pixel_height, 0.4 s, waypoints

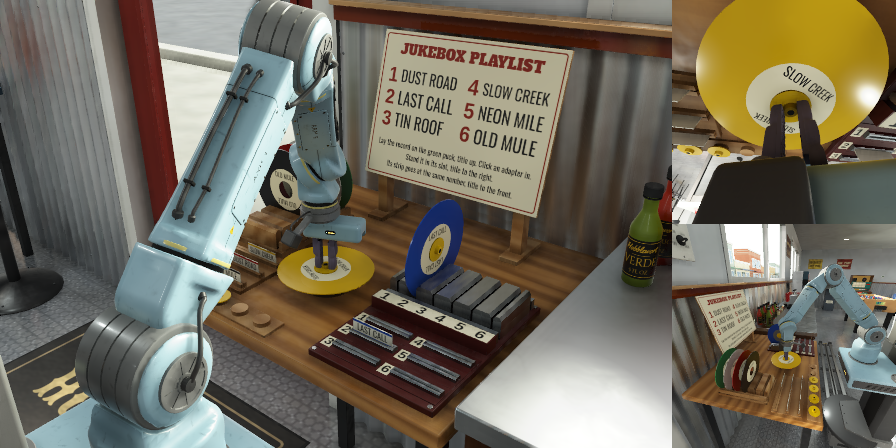R -42 594 1070, 0 100 0, 95 0 -31, 13. Base. Camera 647, -1 44 90, 100 3 0

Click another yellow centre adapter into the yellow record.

R321262047500500500511 B500500500
